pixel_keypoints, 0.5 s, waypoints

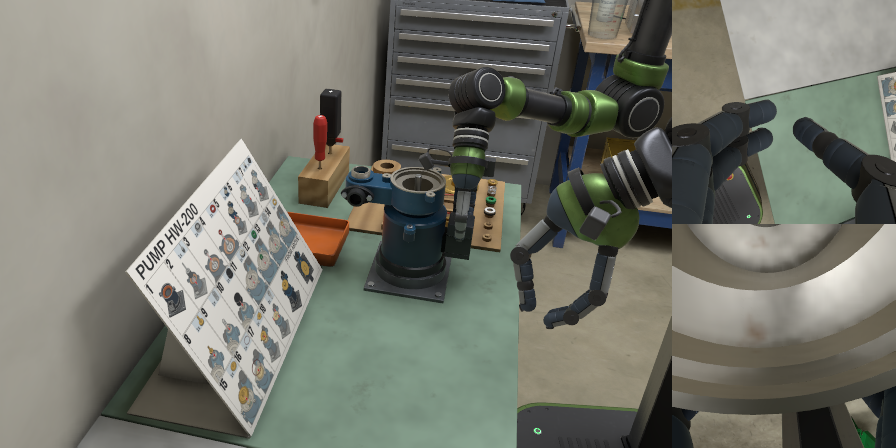R 230 -3 1207, 1 84 53, 24 -52 82, 55, tips 0 -37 145, 12 36 147, -12 35 147. L 226 89 720, -37 89 27, -83 -45 33, 13, tips 0 15 145, 12 -14 147, -12 -15 147. Base. Camera 740, 2 -85 -52

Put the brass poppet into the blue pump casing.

R634352470626459473629431471t500502501i500498500m500498500 L757474500693611499717630501t500499499i500500500m500500500 B500500500
